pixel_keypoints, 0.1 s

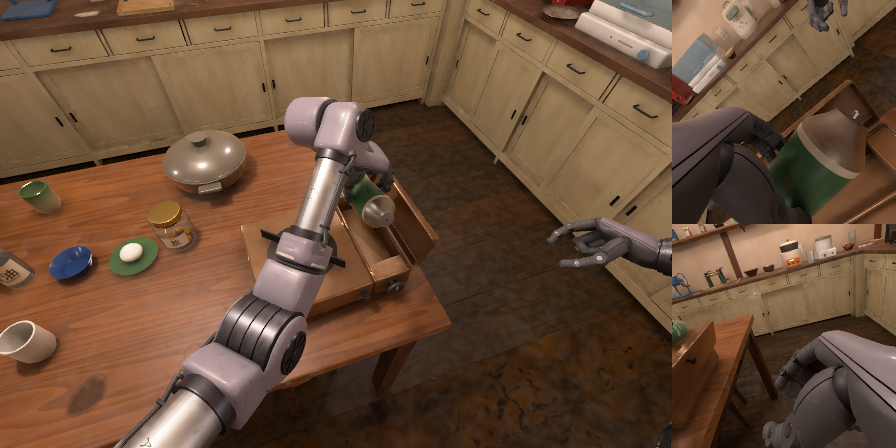R 443 54 639, -75 40 52, 2 -78 63, 35, tips 15 22 124, 23 72 125, 5 72 125, -11 40 66, -27 38 59. L 61 -66 681, -4 56 83, -93 29 -24, 59, tips 16 -11 125, 24 -85 125, 5 -83 125, -12 -43 55, -28 -40 51. Base. Head 14 52. Camera 1406, 0 -62 -78

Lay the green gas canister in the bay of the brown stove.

R796503501729559498716521504t500500500i500500500m500499500r500500500l500500500 L535387499514457502541444496t504459489i498523497m500519496r500500500l500500500 B500501502 E501500
